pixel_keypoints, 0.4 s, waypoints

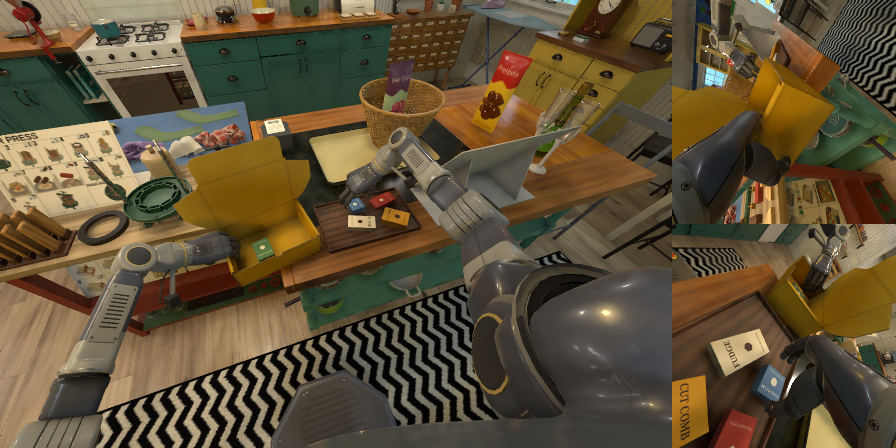R 70 -81 808, -11 44 89, -90 34 -28, 69, tips 15 5 124, 24 88 126, 6 89 126, -10 40 66, -22 40 59. L -313 94 710, 0 21 98, -92 39 -8, 3, tips 11 -37 121, 21 -56 124, 4 -55 126, -13 -56 122, -29 -56 110. Base. Head -17 51. Camera 638, 0 -62 -78

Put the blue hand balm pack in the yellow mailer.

R525441542527465534508475540t500512500i500496500m500494499r500501498l501500498 L374540499392547500397544499t501479491i500512495m501510495r501501499l501503499 B500500500
